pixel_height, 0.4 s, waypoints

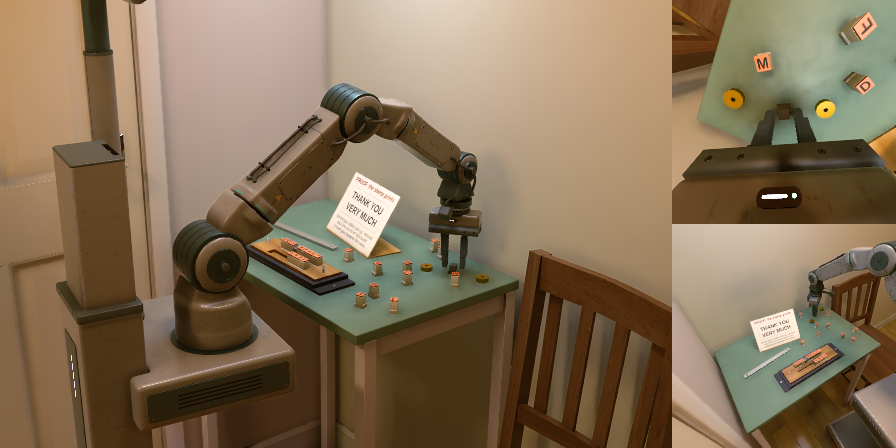R 263 816 1994, 1 100 0, -96 0 29, 28. Base. Camera 843, 0 34 94, 100 0 0

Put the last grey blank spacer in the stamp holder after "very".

R453261026500500500484 B500500500
